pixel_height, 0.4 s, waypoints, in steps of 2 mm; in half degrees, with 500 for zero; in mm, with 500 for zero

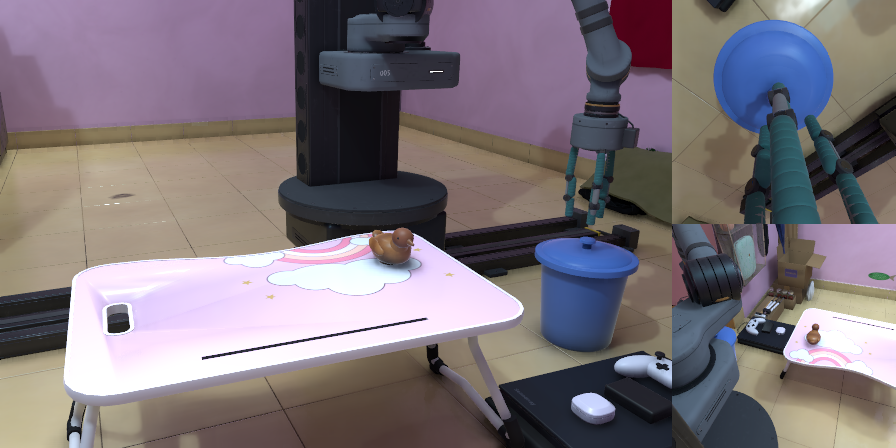R 516 361 1200, -1 100 0, -92 -1 -38, 54. Camera 641, 0 31 95, 100 0 0

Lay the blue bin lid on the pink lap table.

R587239112500500500497
